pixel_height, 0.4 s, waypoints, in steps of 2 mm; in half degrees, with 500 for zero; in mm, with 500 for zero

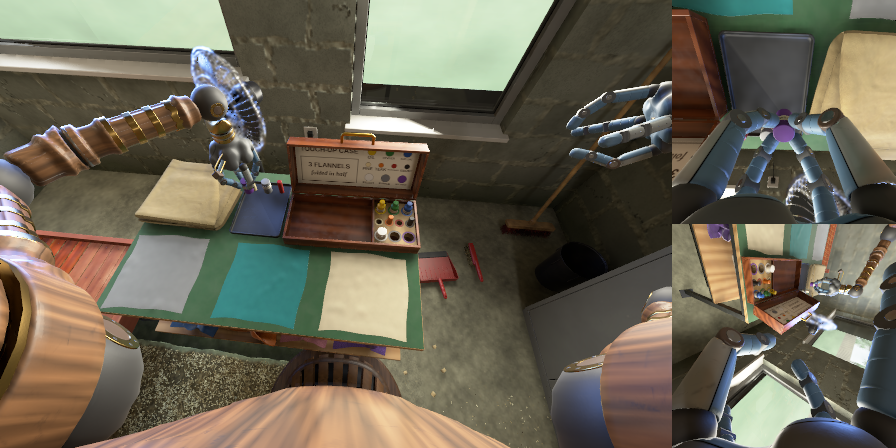R 538 387 469, -80 56 22, -28 -67 69, 40, tips 0 -30 179, 146 0 157, 0 30 179, -146 0 157. L -308 661 588, 0 100 0, -76 0 -65, 26, tips 0 22 179, 22 0 179, 0 -24 179, -24 0 179. Camera 1631, 0 85 53, 100 0 0

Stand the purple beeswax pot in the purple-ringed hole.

R578137621500500500499i500500501m500500500r500500500 L283199486499500500485t500492496i488500494m500512494r511500495
